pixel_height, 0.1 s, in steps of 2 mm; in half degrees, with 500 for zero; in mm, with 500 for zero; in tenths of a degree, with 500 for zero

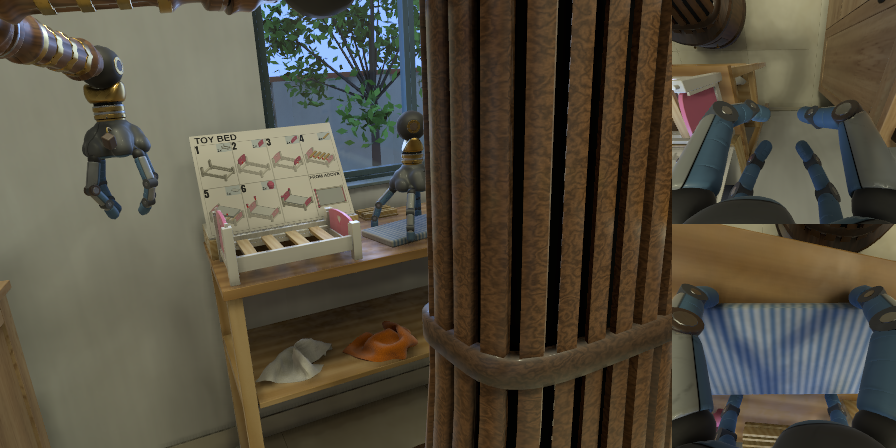R 197 365 1261, 0 100 0, -97 0 25, 195, tips 0 -117 172, 118 0 172, 0 116 173, -117 0 173. L -459 180 948, 0 100 0, -42 0 -91, 61, tips 0 40 178, 40 0 179, 0 -41 179, -40 0 178. Base. Camera 1144, -2 26 97, 100 8 0

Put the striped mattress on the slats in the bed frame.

R414223392500500500498t500508503i487499505m501489505r512500505 L128205482500500500499i501501501m501500499r500500500 B500500500
